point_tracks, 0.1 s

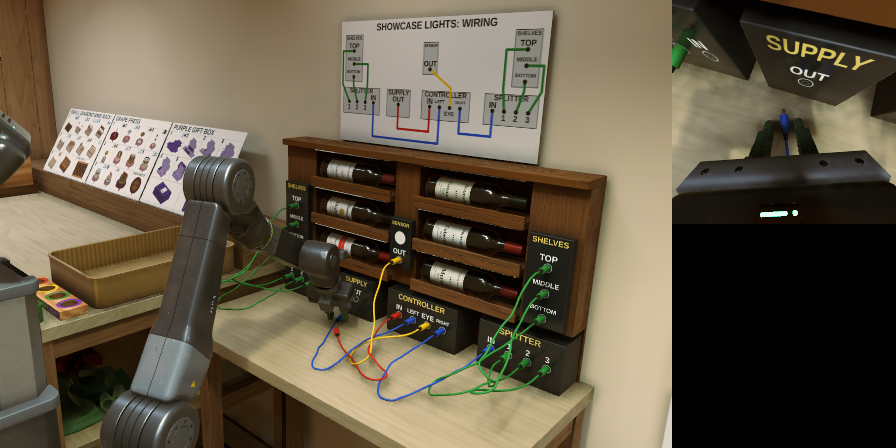R 5 235 1506, 18 69 70, 93 11 -35, 30. Base. Camera 1414, 1 -97 -26
0: (328.1, 285.6, 1.423)
1: (328.0, 313.0, 1.515)
2: (346.1, 316.2, 1.497)
base: (0.000, 0.000, 0.000)

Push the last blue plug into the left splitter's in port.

0: (328.1, 286.0, 1.422)
1: (333.4, 314.4, 1.509)
2: (340.7, 315.7, 1.502)
